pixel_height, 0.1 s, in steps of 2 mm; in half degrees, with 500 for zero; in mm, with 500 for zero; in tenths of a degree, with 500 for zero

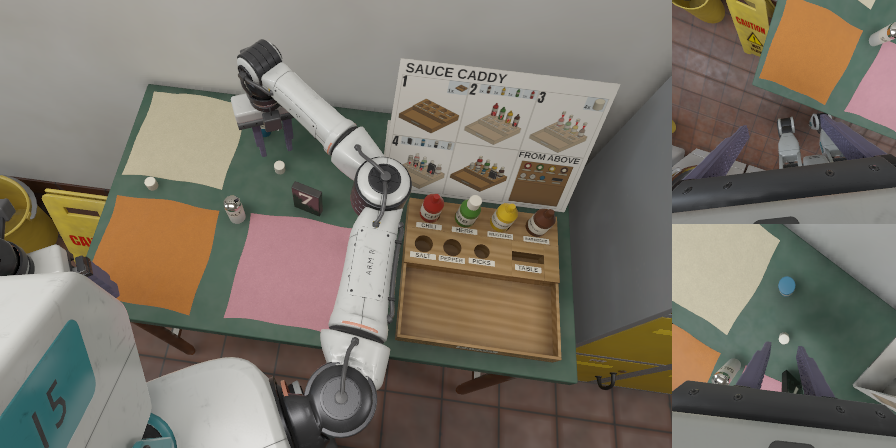R -119 917 576, 0 100 0, 96 0 27, 46. L -428 807 201, 0 100 0, 93 0 37, 128. Base. Camera 1838, 1 92 40, 100 -1 0

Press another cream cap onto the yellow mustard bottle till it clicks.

R276153444500500501500 L069303516 B500500500
